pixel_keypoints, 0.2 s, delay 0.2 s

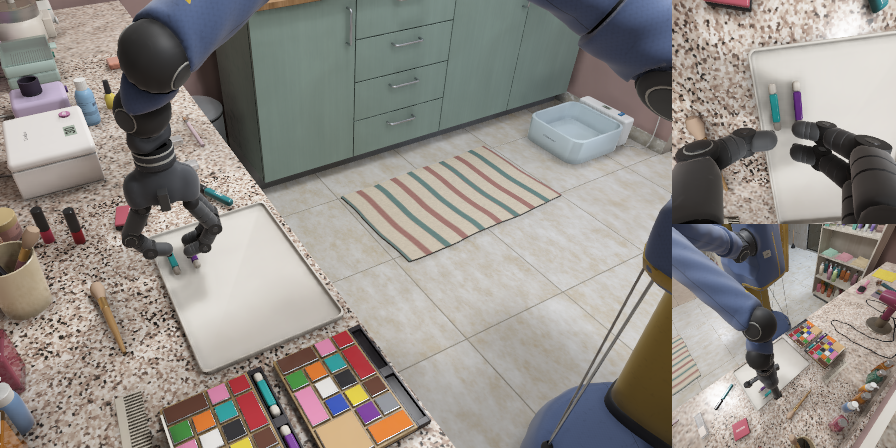R -265 46 915, 0 77 63, 95 -21 24, 15, tips 0 -19 158, 15 18 160, -15 18 160. Base. Camera 667, 0 -77 -64

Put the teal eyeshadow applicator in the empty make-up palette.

R319452527325540524342532527t500500500i500500500m500500500 B500500500
